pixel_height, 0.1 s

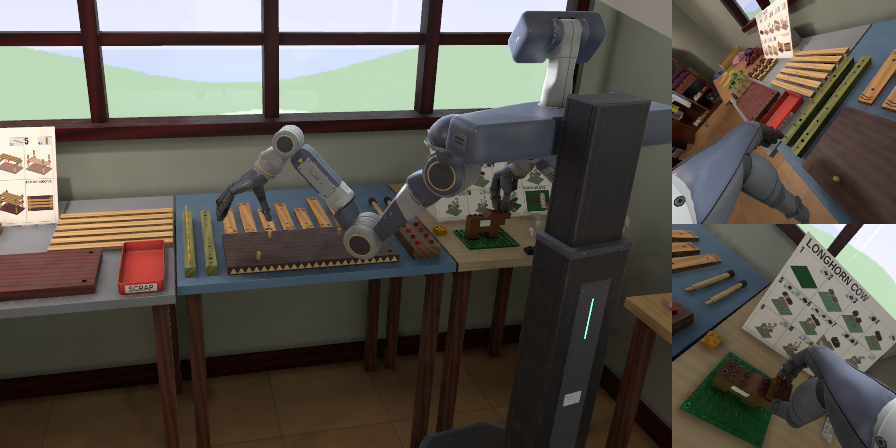R 507 687 1799, -1 100 0, -20 0 98, 25, tips 15 27 124, 23 67 125, 7 67 125, -10 42 56, -22 42 51. L -211 637 1531, 0 100 0, 99 0 -13, 96, tips 15 12 123, 21 -106 124, 4 -106 125, -13 -107 122, -28 -104 102. Base. Camera 804, 1 39 92, 100 -3 0

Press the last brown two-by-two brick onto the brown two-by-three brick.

R499203113500501500485t504532488i498482494m499485494r500500500l500500500 L245214166 B500500500
